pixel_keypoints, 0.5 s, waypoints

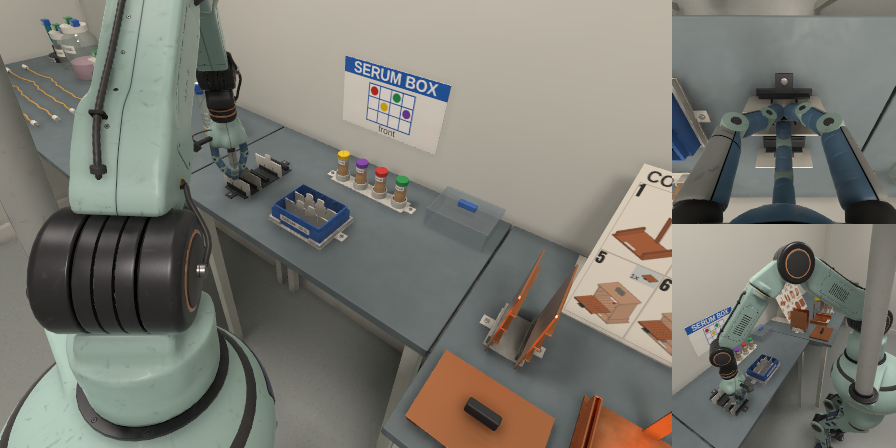R -258 -130 945, -3 75 67, -37 -63 69, 2, tips 0 -8 147, 7 4 147, -10 5 147. Base. Camera 601, 3 -75 -67

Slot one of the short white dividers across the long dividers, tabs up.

R389342480399419467395400496t500531476i465480464m537479464 B500500500
